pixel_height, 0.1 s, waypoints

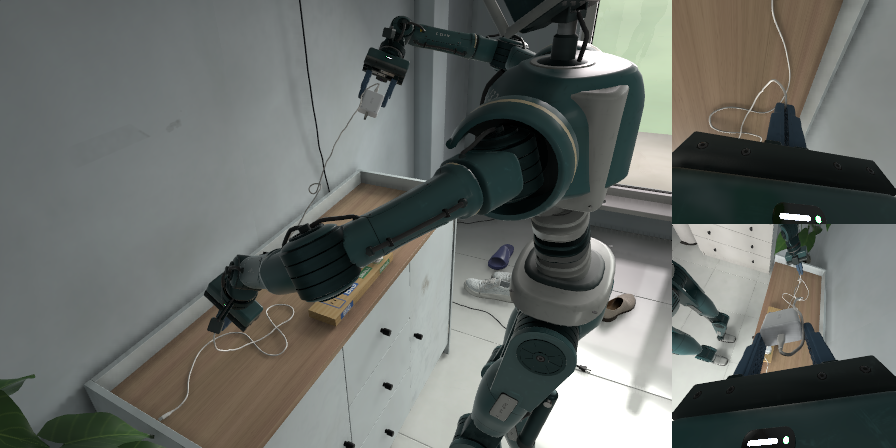R 68 341 1215, -41 63 -66, -90 -37 21, 52. L -297 676 778, -47 83 32, -71 -56 43, 2. Base. Camera 809, -4 50 86, 100 8 0

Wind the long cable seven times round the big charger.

R374094472460559437460 L222321134500501500498 B500500500
